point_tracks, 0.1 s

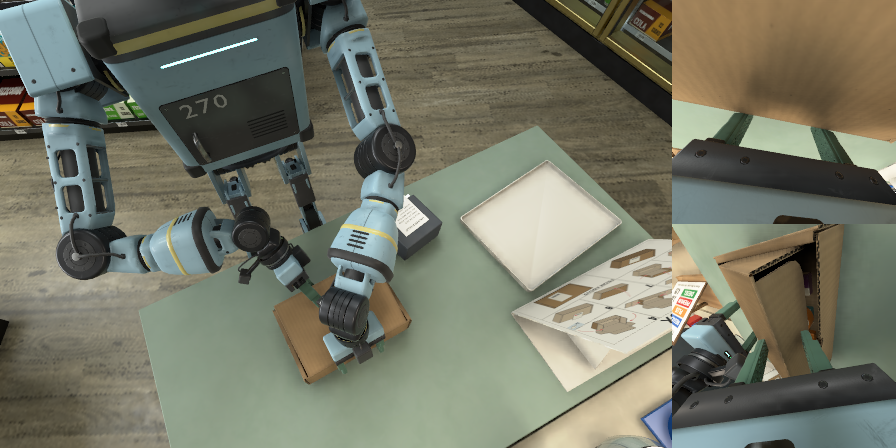R -46 154 828, 56 69 45, -32 -32 89, 47. L 55 286 815, 19 65 74, 88 -44 16, 80. Base. Camera 1703, -7 -47 -88
0: (279.4, 257.5, 0.774)
1: (318.1, 301.0, 0.798)
2: (309.8, 286.2, 0.858)
10: (351.6, 331.4, 0.727)
11: (380.5, 344.2, 0.823)
12: (340.0, 367.6, 0.807)
base: (0.000, 0.000, 0.000)

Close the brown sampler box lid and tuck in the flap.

0: (279.8, 259.3, 0.781)
1: (317.9, 302.3, 0.806)
2: (309.7, 287.7, 0.865)
10: (351.2, 331.4, 0.727)
11: (380.1, 344.2, 0.824)
12: (339.6, 367.4, 0.808)
